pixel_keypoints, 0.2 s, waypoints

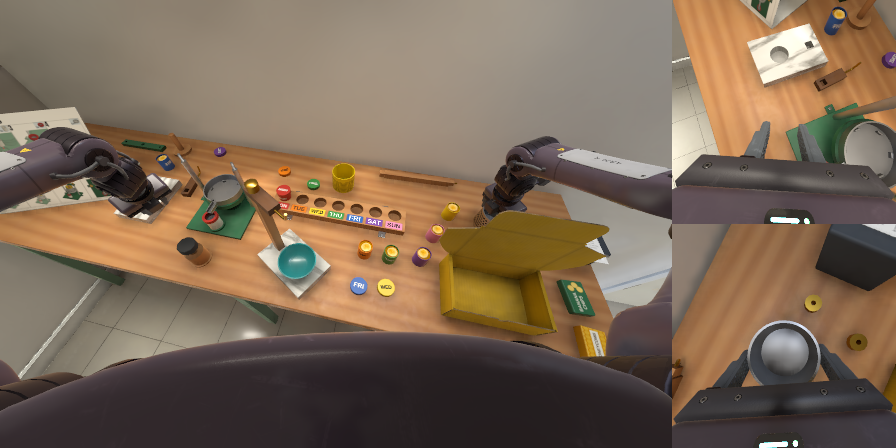R 522 -27 732, 37 40 84, 30 80 -52, 91. L -516 -52 642, -38 20 90, 63 -66 41, 39. Base. Camera 655, 0 -54 -84

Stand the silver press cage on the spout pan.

R671448461651460464672497468 L303451501330462501310481501 B500500500
